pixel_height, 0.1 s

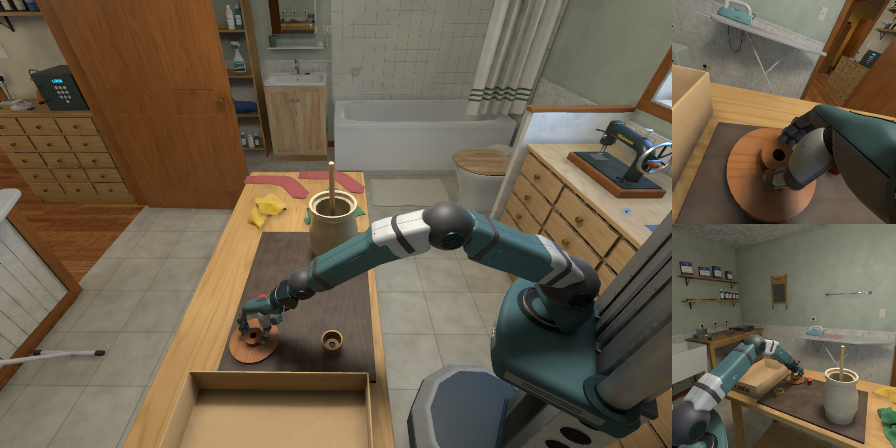R -235 757 467, -21 92 -32, -88 -3 48, 43, tips 15 14 124, 21 73 125, 4 73 125. Camera 799, -1 62 78, 100 1 0

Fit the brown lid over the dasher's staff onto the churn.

R252333045500500500484t501517497i499490498m500493498
